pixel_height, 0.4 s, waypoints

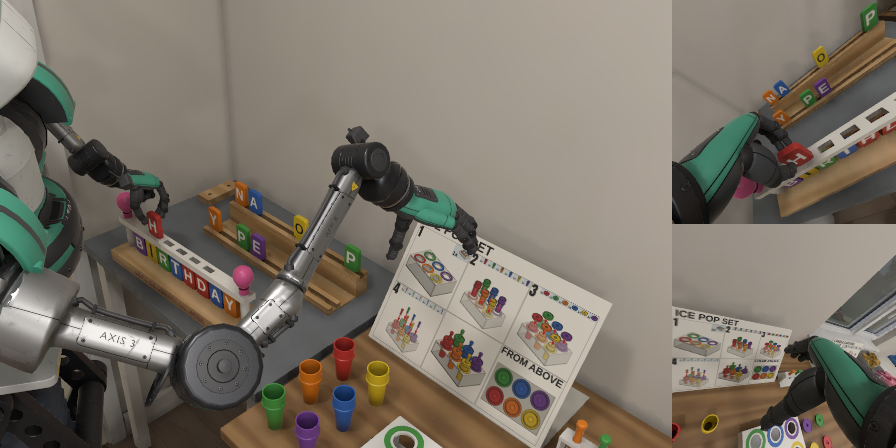R 159 591 862, 9 99 14, 97 -12 20, 96, tips 15 -12 123, 21 106 124, 4 106 125, -13 107 122, -28 104 102. L -404 826 1304, 4 100 6, -68 7 -73, 25, tips 15 -27 125, 23 -67 126, 6 -67 126, -10 -40 66, -21 -39 59. Base. Camera 993, 1 54 84, 100 -2 0

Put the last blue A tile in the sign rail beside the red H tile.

R428245402 L157198203500500500501t500500500i500500500m500500500r500500501l500500500 B500500500
